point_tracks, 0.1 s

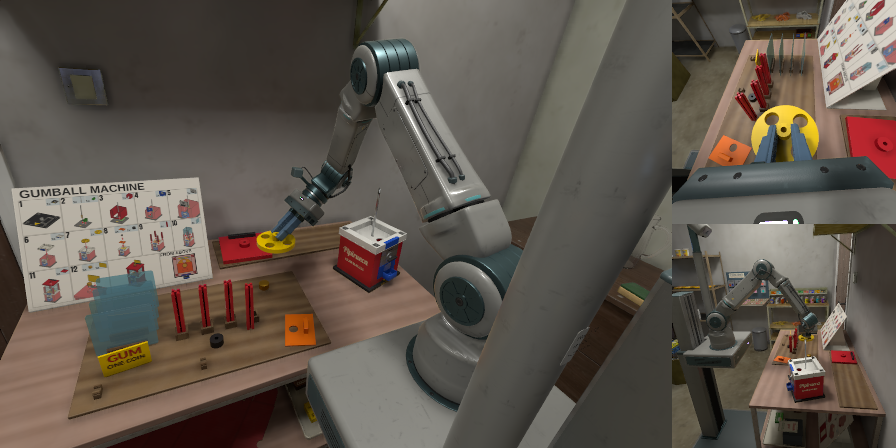R -150 25 857, -68 73 -9, -55 -43 72, 19. Base. Camera 615, 9 -89 -45
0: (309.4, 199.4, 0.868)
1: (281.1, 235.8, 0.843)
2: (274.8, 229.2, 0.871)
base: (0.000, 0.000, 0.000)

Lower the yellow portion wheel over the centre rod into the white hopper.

0: (329.3, 182.5, 0.864)
1: (298.6, 216.1, 0.850)
2: (295.5, 213.0, 0.865)
